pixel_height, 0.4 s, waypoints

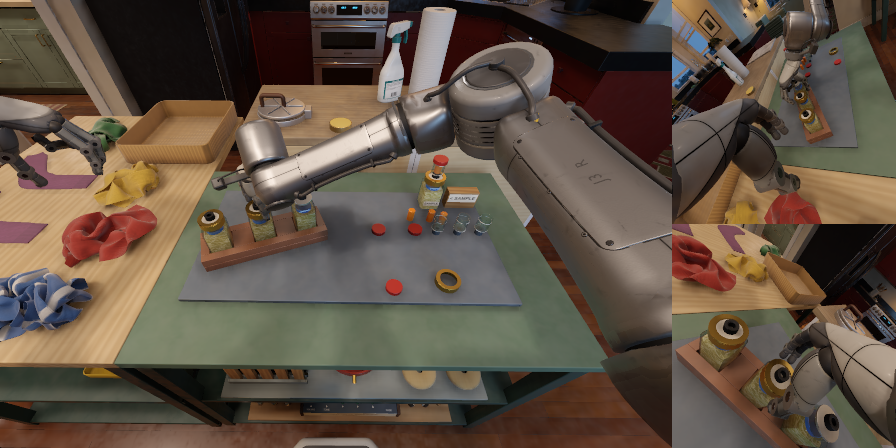R -188 452 499, 2 100 0, -51 1 86, 68, tips 12 9 134, 26 93 136, 7 93 136, -11 43 71. L -476 294 410, 0 100 0, -85 0 -53, 67, tips 12 -9 134, 25 -93 136, 7 -93 135, -11 -43 71. Base. Head 0 46. Camera 600, 0 72 69, 100 0 0

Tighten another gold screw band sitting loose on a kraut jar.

R256204148499424502501t500500500i500501500m500500500r500500500 L067172305500500500501t500500500i500499500m499499500r500499500 B500500500
